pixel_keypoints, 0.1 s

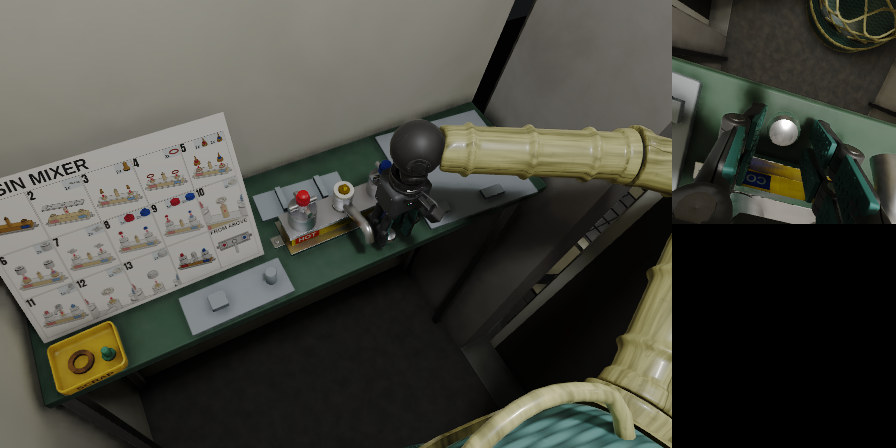R 108 6 947, -8 54 84, -88 35 -32, 45. Base. Camera 832, 8 -54 -84

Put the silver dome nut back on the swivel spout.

R565451506 B500500500
